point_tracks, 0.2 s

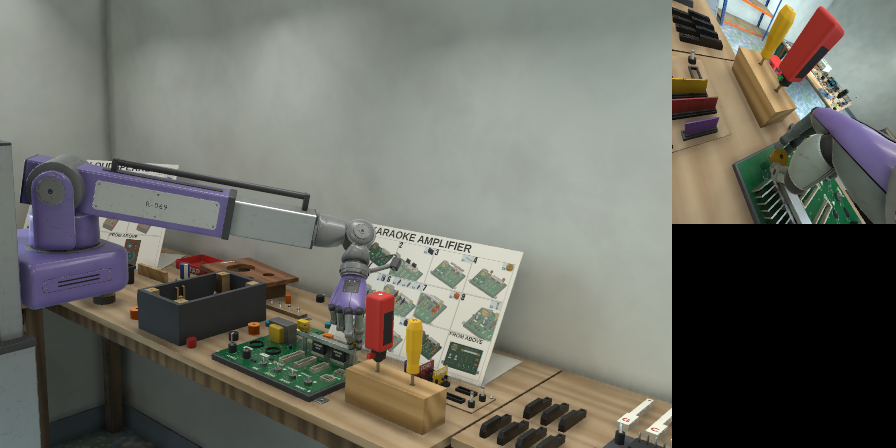R 42 248 1590, -1 98 20, -19 20 -96, 17, tips 15 30 122, 25 61 122, 7 64 123, -8 29 64, -17 31 57. Base. Camera 646, 3 -98 -21
0: (355.5, 285.5, 1.566)
1: (356.3, 337.0, 1.608)
2: (353.4, 343.1, 1.572)
3: (0.015, 0.030, 0.122)
4: (0.025, 0.061, 0.122)
5: (0.007, 0.064, 0.123)
6: (-0.008, 0.029, 0.064)
7: (-0.017, 0.031, 0.057)
base: (0.000, 0.000, 0.000)

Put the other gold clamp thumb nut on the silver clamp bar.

0: (356.4, 285.8, 1.567)
1: (358.0, 338.9, 1.599)
2: (351.9, 341.8, 1.581)
3: (0.016, 0.043, 0.117)
4: (0.023, 0.056, 0.121)
5: (0.006, 0.054, 0.119)
6: (-0.008, 0.029, 0.062)
7: (-0.016, 0.031, 0.057)
